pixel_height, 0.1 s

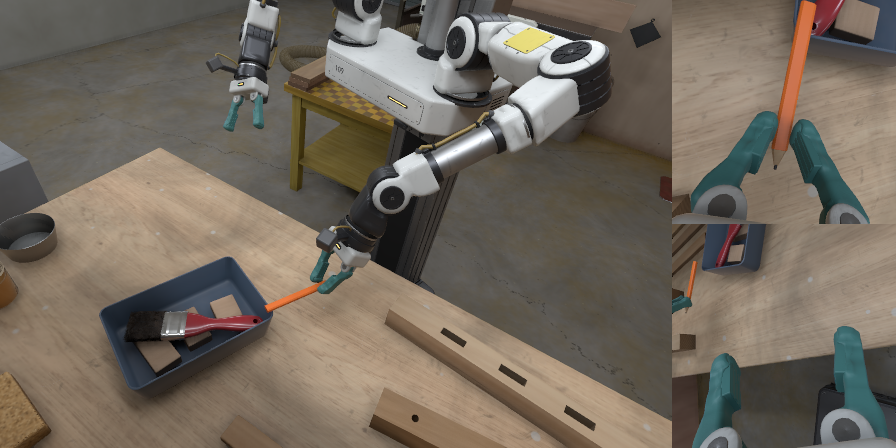R -152 447 783, -7 68 -73, -80 40 44, 72. L 31 541 449, -46 84 -28, -52 0 86, 11. Camera 630, 7 67 74, 100 -10 0

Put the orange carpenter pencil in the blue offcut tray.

R243123183500500500500 L288278091499515501498
